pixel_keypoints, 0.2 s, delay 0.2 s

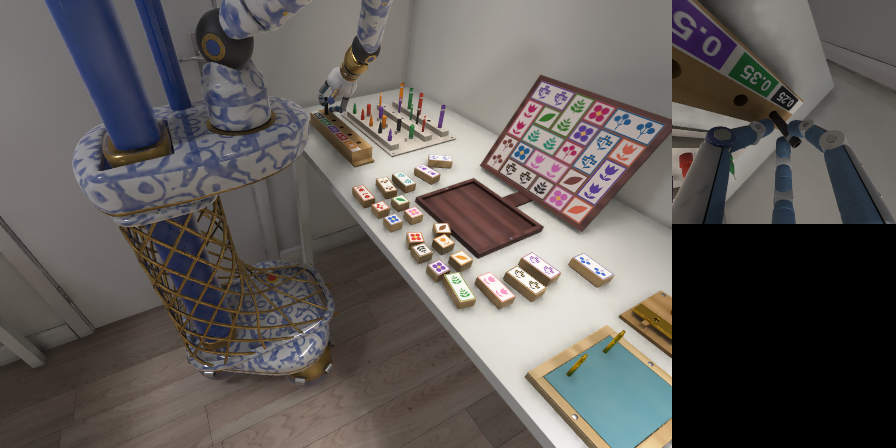R -23 -387 1101, -40 25 88, -51 -86 1, 16, tips 0 -22 147, 12 6 149, -12 6 149. Base. Camera 1312, -2 -76 -65

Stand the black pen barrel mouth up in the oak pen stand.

R507283500496327500488308500t500496500i502501500m497502499
